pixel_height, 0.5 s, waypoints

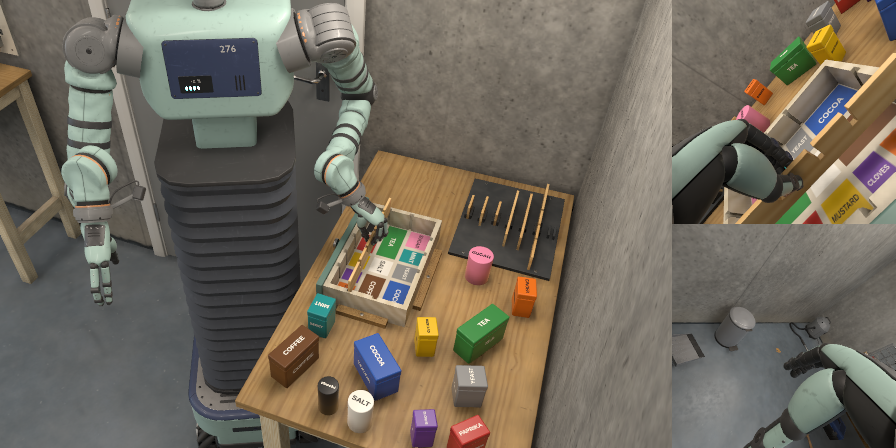R -408 872 794, 0 100 0, 8 0 -100, 81, tips 13 -10 103, 18 89 104, 3 90 105. L 93 1058 1097, 3 100 2, -92 2 38, 2, tips 13 -31 105, 18 -45 105, 4 -45 105. Base. Camera 1136, 0 68 74, 100 -1 0

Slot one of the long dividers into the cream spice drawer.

R110278264 L371239076498500501499t501490497i500506498m500503498 B500500500
